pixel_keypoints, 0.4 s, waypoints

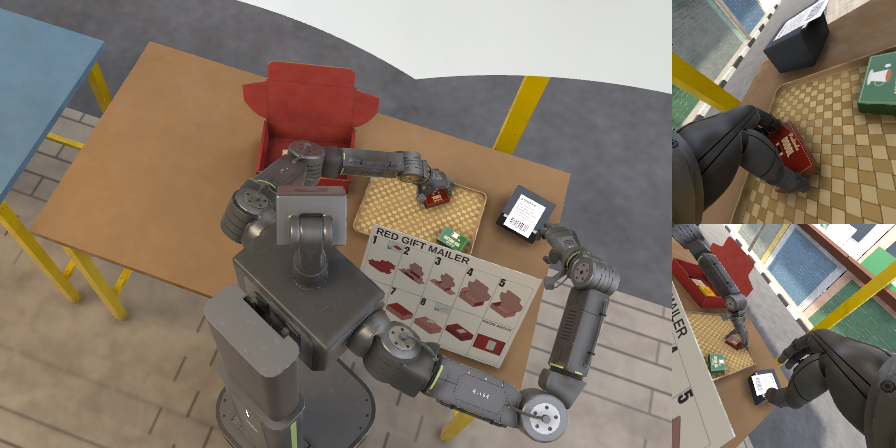R 472 54 1546, -9 22 97, -17 -96 20, 37, tips 12 14 104, 18 64 106, 3 64 105, -11 63 102, -23 66 92. L 288 -79 1978, -2 51 86, -94 28 -18, 72, tips 12 1 105, 17 -83 106, 3 -83 106, -11 -82 102, -23 -82 89. Base. Camera 2533, 4 -45 -89

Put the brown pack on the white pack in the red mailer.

R727518500708554500702514500t500501500m500501500r500500500l500500500 L608404468589446470614436469t501480500i500513502m500503500r500504500l500500500 B500500500
